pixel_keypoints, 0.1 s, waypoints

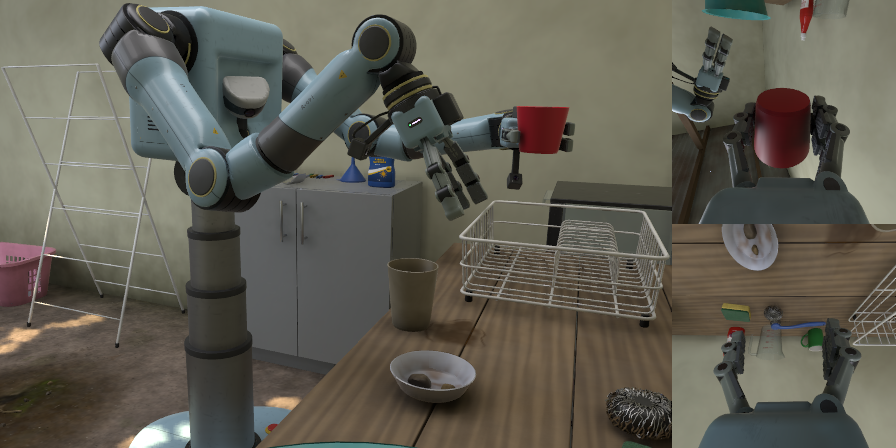R 161 -18 692, 44 90 -3, 39 -16 91, 94. L 331 -139 887, -6 22 -97, 100 2 -6, 68. Camera 348, 0 -98 -21

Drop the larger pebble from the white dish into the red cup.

R580372480605518482626496483 L685363500731371499677369500
